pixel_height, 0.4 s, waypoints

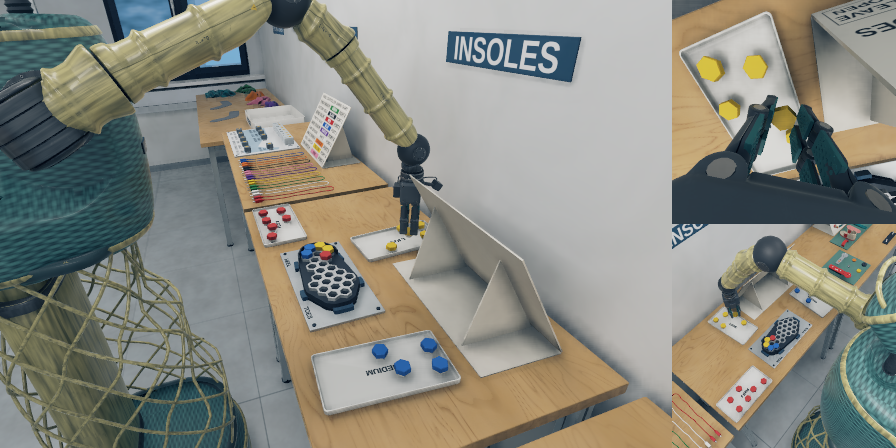R 191 564 1025, 0 100 0, -25 0 -97, 29. Base. Camera 641, -2 47 88, 100 4 0

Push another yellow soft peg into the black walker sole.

R387218107500483501489 B500500500
